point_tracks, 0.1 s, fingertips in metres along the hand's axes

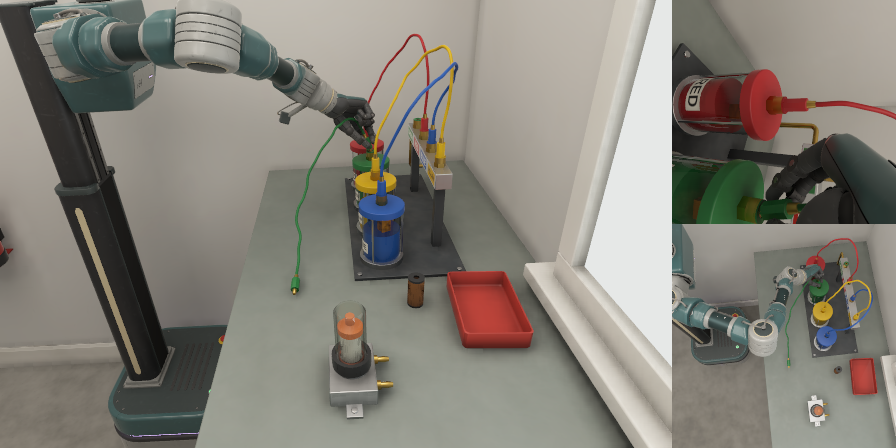R 78 -199 1103, 64 76 11, 41 -45 79, 8, tips 14 33 124, 25 58 126, 6 53 124, -10 41 58, -22 41 52. Base. Camera 1356, -5 -87 -49
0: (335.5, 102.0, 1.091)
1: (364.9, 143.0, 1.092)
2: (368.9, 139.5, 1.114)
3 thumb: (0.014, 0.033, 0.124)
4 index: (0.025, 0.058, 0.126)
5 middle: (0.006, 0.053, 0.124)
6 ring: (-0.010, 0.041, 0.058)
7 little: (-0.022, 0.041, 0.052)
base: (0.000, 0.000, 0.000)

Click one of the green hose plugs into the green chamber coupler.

0: (337.3, 103.9, 1.091)
1: (365.8, 145.6, 1.086)
2: (371.8, 140.4, 1.118)
3 thumb: (0.015, 0.028, 0.125)
4 index: (0.024, 0.065, 0.125)
5 middle: (0.006, 0.066, 0.125)
6 ring: (-0.010, 0.041, 0.063)
7 little: (-0.021, 0.039, 0.059)
